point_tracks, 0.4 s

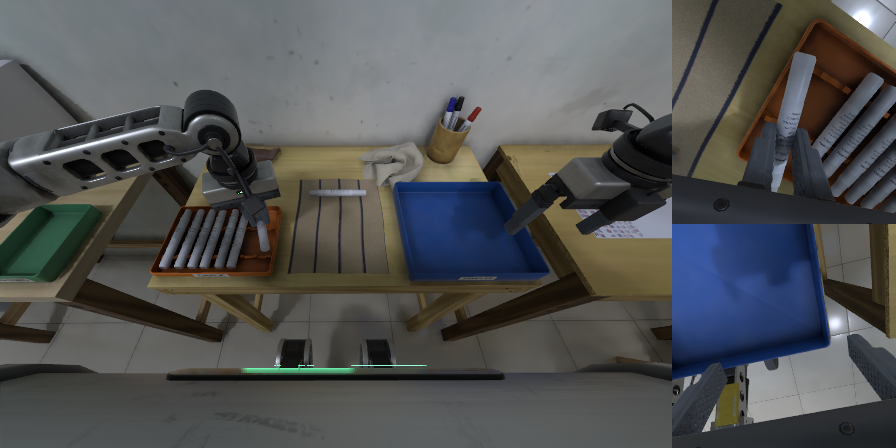R 347 3 362, 0 56 83, 100 0 0, 110. L -156 -11 458, 0 56 83, -95 25 -17, 16. Base. Head 0 56. Camera 441, 0 -56 -83
0: (631.1, 168.8, 0.263)
1: (509.5, 225.1, 0.362)
2: (589.8, 224.9, 0.362)
10: (237.3, 174.3, 0.358)
11: (249.6, 219.9, 0.455)
12: (267.2, 215.5, 0.461)
base: (0.000, 0.000, 0.000)
head: (-0.001, 0.980)

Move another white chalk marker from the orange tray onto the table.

10: (269.0, 160.2, 0.370)
11: (276.2, 208.7, 0.465)
12: (289.7, 201.9, 0.475)
head: (-0.003, 0.978)
